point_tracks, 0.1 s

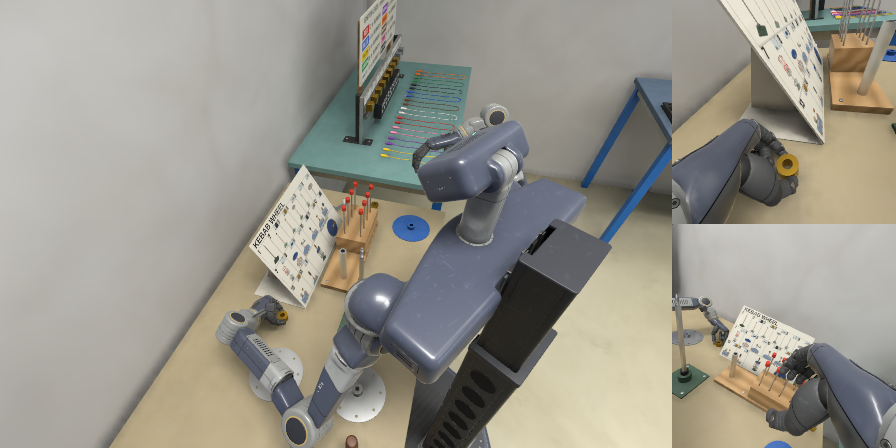R 283 -160 1095, -28 85 45, -95 -31 -1, 50, tips 15 14 124, 21 80 125, 4 79 126, -12 80 122, -28 82 109. L -174 296 1146, 52 53 67, 20 69 -70, 13, tips 15 -26 124, 16 -65 125, 6 -44 72, -10 -40 63, -21 -39 57. Base. Camera 1753, -4 -71 -71
0: (443.2, 133.3, 1.041)
1: (437.9, 174.4, 1.095)
2: (416.1, 167.4, 1.095)
3: (0.015, 0.014, 0.124)
4: (0.021, 0.080, 0.125)
5: (0.004, 0.079, 0.126)
6: (-0.012, 0.080, 0.122)
7: (-0.028, 0.082, 0.109)
10: (255.7, 300.7, 1.066)
11: (281.4, 319.5, 1.134)
12: (280.4, 310.6, 1.158)
13: (0.015, -0.026, 0.124)
14: (0.016, -0.065, 0.125)
15: (0.006, -0.044, 0.072)
16: (-0.010, -0.040, 0.063)
17: (-0.021, -0.039, 0.057)
base: (0.000, 0.000, 0.000)

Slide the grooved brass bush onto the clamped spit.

0: (443.2, 133.3, 1.041)
1: (437.8, 174.4, 1.096)
2: (416.2, 167.4, 1.095)
4: (0.021, 0.079, 0.126)
10: (254.6, 296.8, 1.046)
11: (280.5, 314.5, 1.119)
12: (280.0, 309.0, 1.133)
13: (0.016, -0.039, 0.121)
14: (0.017, -0.054, 0.122)
15: (0.006, -0.044, 0.069)
16: (-0.010, -0.040, 0.061)
17: (-0.020, -0.040, 0.055)
